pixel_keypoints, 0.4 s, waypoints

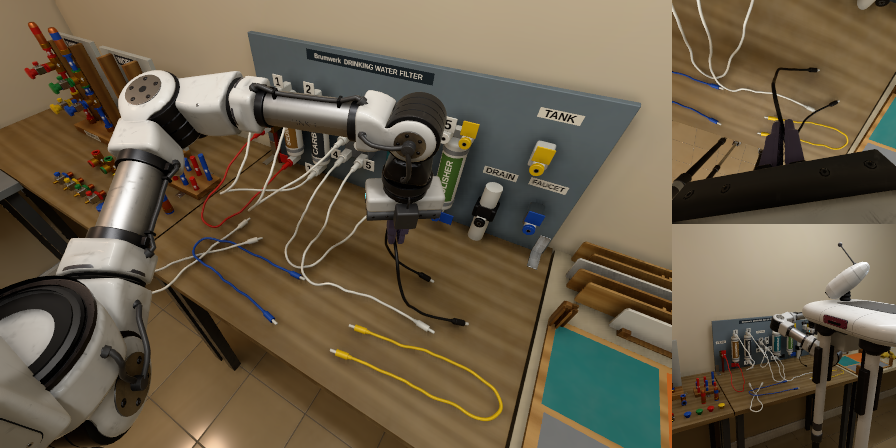R 105 21 576, 4 61 79, 100 -3 -2, 5. Base. Camera 684, -4 -69 -72

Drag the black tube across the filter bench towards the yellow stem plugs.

R506520668503572642512572642 B500500500
